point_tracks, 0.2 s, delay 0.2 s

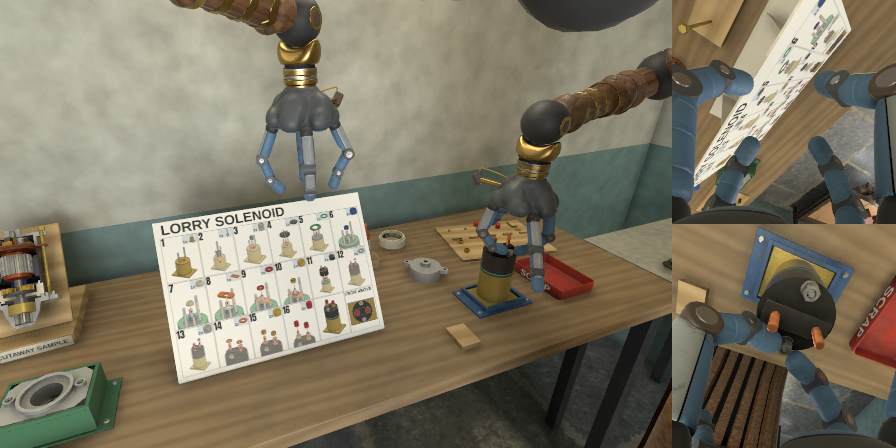R 379 65 835, -3 90 43, 100 6 -5, 13, tips 0 -17 162, 142 0 161, 0 16 162, -142 0 161. L -57 -81 751, 3 90 43, 99 -9 13, 83, tips 0 51 179, 52 0 179, 0 -51 178, -52 0 179. Base. Camera 569, -3 -90 -43
0: (522.5, 201.9, 0.783)
1: (501.2, 252.3, 0.836)
2: (516.8, 253.3, 0.835)
3: (0.000, -0.017, 0.162)
4: (0.142, 0.000, 0.161)
5: (0.000, 0.016, 0.162)
6: (-0.142, 0.000, 0.161)
10: (302.1, 119.2, 0.699)
11: (331.9, 179.6, 0.758)
12: (279.5, 183.6, 0.744)
13: (0.000, 0.051, 0.179)
14: (0.052, 0.000, 0.179)
15: (0.000, -0.051, 0.178)
16: (-0.052, 0.000, 0.179)
base: (0.000, 0.000, 0.000)

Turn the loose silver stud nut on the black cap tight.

0: (517.7, 202.6, 0.781)
1: (504.8, 256.1, 0.825)
2: (513.5, 249.2, 0.847)
3: (0.000, -0.018, 0.162)
4: (0.146, 0.000, 0.157)
5: (0.000, 0.019, 0.163)
6: (-0.146, 0.000, 0.158)
10: (302.0, 119.3, 0.700)
11: (331.9, 179.6, 0.758)
12: (279.4, 183.7, 0.745)
14: (0.051, 0.000, 0.179)
